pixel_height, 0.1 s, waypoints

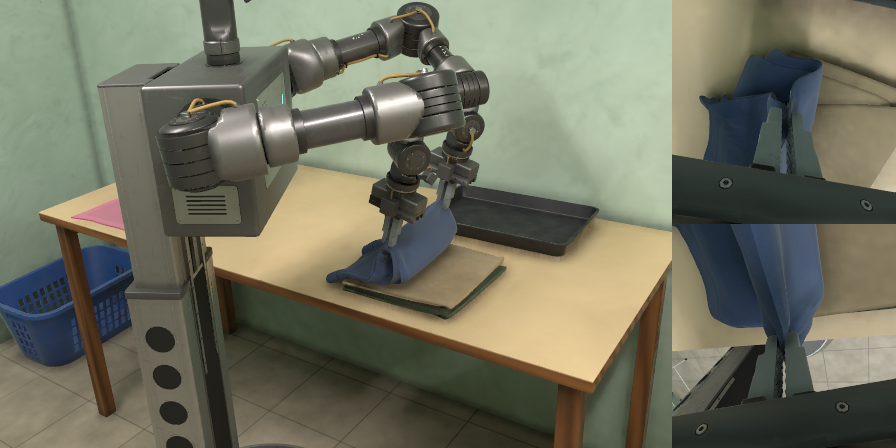R 75 652 1421, -21 97 15, 78 25 -57, 5. L 215 651 1613, -21 97 15, 78 26 -57, 7. Base. Camera 797, -2 39 92, 100 6 0

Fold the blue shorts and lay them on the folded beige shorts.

R397246130500500500495 L450208131500500499493 B500500500
